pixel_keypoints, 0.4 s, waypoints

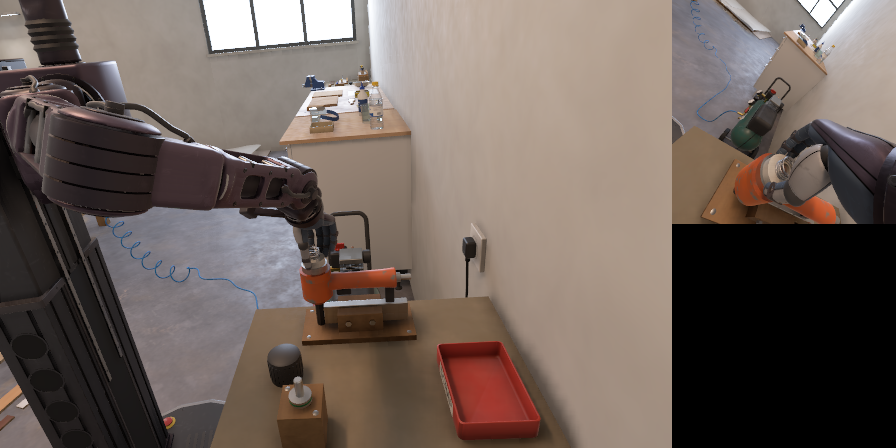R -45 60 750, 8 91 41, 19 -42 89, 33, tips 13 15 105, 18 59 105, 3 61 106, -10 54 102, -23 55 92. Base. Camera 524, -9 -91 -41

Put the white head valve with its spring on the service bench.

R466448494472548504476533485t501514497i499492498m500494499r500500500l500500500 B500500500
